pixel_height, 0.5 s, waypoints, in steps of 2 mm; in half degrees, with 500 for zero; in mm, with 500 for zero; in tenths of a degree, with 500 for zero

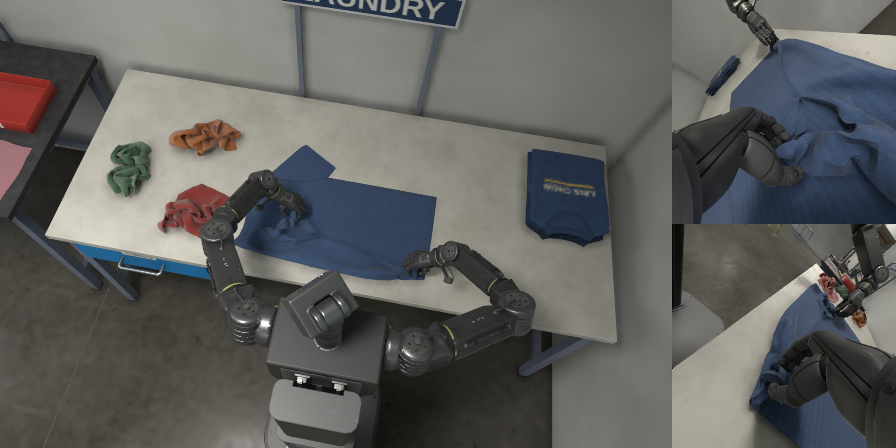R 306 1627 644, 1 100 0, -98 1 18, 26, tips 13 23 103, 18 61 105, 3 62 105, -10 61 102, -23 62 91. L -122 1628 863, 0 100 0, -98 0 18, 39, tips 12 -14 104, 18 -65 106, 3 -65 105, -10 -66 102, -23 -68 92. Base. Camera 2467, 2 89 45, 100 -2 0

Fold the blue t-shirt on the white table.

R415271420500500500497t500502501i500498500m500497500r500495500l500495500 L291213420500500500490t500494500i500505499m500504500r500509500l500508500 B500500500
